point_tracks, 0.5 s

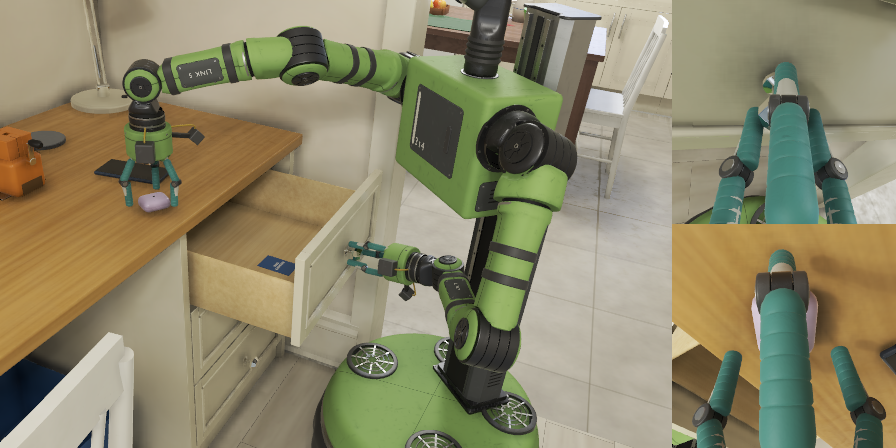R -354 -53 1185, -7 87 49, -92 -25 29, 82. L 47 66 1375, -79 -17 58, 37 -90 24, 34. Camera 1347, 8 -87 -49
0: (147.8, 137.9, 1.126)
1: (174.8, 201.9, 1.170)
2: (130.8, 189.7, 1.200)
10: (401.4, 263.1, 1.305)
11: (359.9, 241.3, 1.381)
12: (351.4, 263.1, 1.368)

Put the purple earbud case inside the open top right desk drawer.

0: (148.4, 142.6, 1.130)
1: (166.5, 203.8, 1.180)
2: (139.8, 196.3, 1.198)
10: (402.7, 263.3, 1.304)
11: (358.5, 248.7, 1.377)
12: (355.3, 256.8, 1.372)
